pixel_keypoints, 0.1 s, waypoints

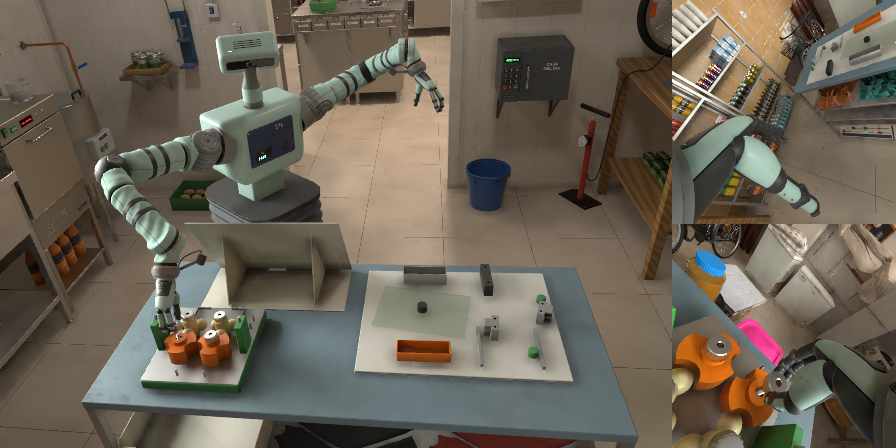R -392 242 1321, 9 84 53, -13 54 -83, 22, tips 13 21 105, 20 56 106, 6 55 105. L 313 -404 1873, 9 85 52, -69 -33 65, 81, tips 13 10 103, 18 -89 104, 3 -89 105. Base. Camera 1003, -9 -85 -53

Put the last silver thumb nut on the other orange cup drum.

R327595504342646499337657509t501511497i499493498m500496499 L589272500578320500601328500t500500500 B499499500
